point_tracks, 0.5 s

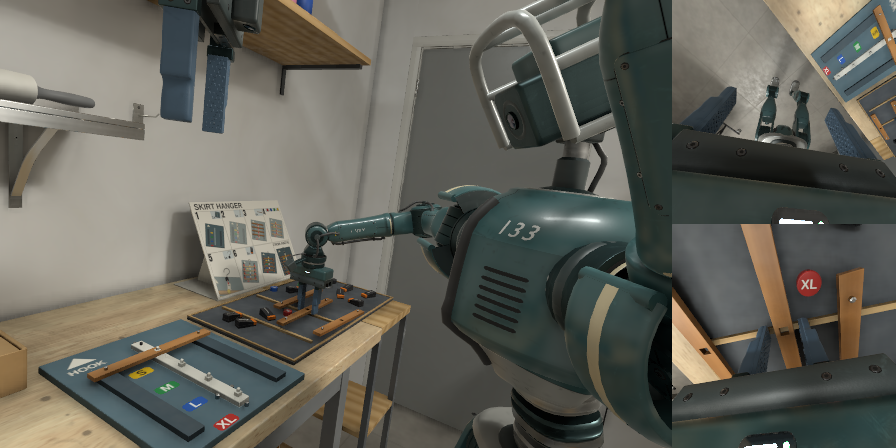R -78 232 1081, -12 98 16, -86 -18 47, 35. L -120 -97 340, -13 98 15, -9 -16 98, 110. Base. Camera 425, 13 -98 -15
0: (311.9, 264.8, 1.062)
1: (315.2, 309.2, 1.068)
2: (298.8, 303.5, 1.094)
10: (208.6, -34.7, 0.323)
11: (213.7, 120.3, 0.404)
12: (174.4, 101.8, 0.276)
base: (0.000, 0.000, 0.000)

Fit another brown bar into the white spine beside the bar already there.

0: (311.9, 265.2, 1.062)
1: (311.7, 308.3, 1.073)
2: (302.2, 305.0, 1.088)
